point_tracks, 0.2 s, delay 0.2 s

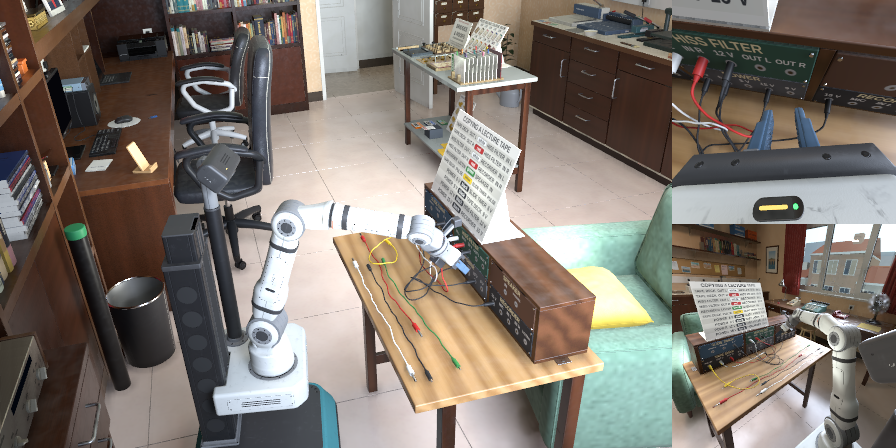R 372 129 1790, 62 50 61, 48 38 -79, 27. Camera 1862, -7 -88 -47
0: (439.2, 246.9, 1.717)
1: (454.7, 262.6, 1.809)
2: (464.8, 269.5, 1.771)

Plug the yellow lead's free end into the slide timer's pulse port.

0: (428.1, 234.4, 1.773)
1: (436.3, 248.4, 1.879)
2: (449.0, 253.0, 1.849)
